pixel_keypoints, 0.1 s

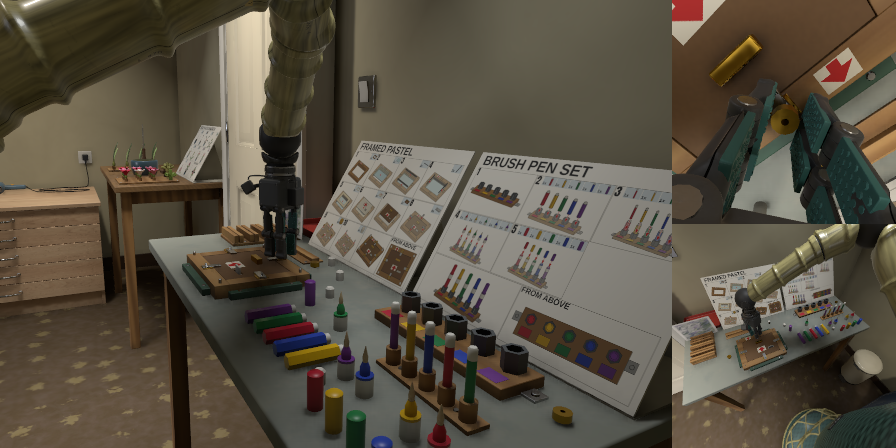R -117 49 1080, -2 98 20, 48 -17 86, 24. Camera 1124, 2 -98 -21

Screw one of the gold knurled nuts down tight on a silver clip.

R444450500442537498446530502
